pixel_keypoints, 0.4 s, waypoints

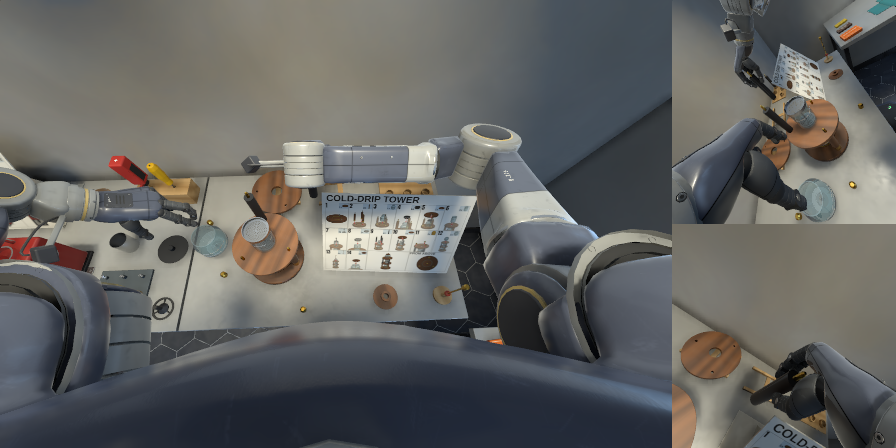R -67 -128 619, 0 35 94, -1 -94 35, 18, tips 15 30 124, 24 63 125, 6 63 125, -10 43 56, -22 42 51. L -384 8 560, 5 39 92, -92 37 -10, 87, tips 15 5 125, 23 -96 127, 6 -98 126, -10 -40 66, -21 -39 60. Base. Head -3 66. Camera 828, 0 -41 -91

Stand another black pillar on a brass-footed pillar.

R435452408447495429445482421t500511497i498495498m500494498r500500500l500500500 L291468500310518499358490501t501499500i501495498m500500500r500500499l500500500 B500500500
